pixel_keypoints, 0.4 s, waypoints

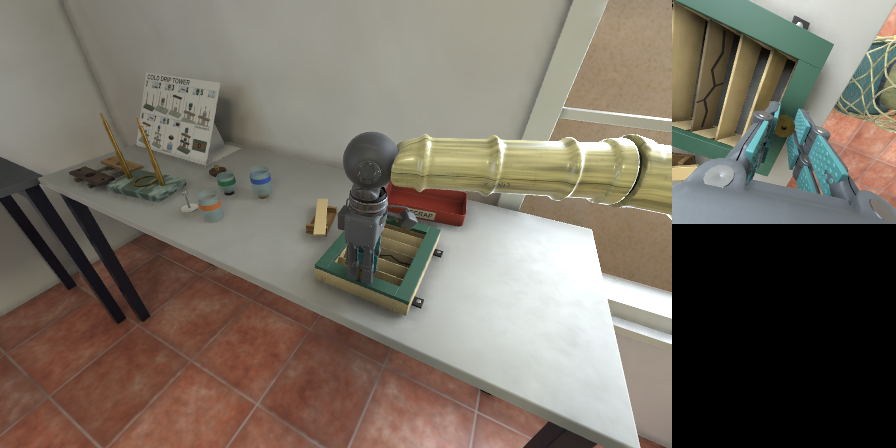R 53 88 604, 0 80 60, -38 55 -74, 21. Base. Camera 497, 0 -81 -59

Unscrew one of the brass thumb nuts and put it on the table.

R529478479527546477522561486 B500500500
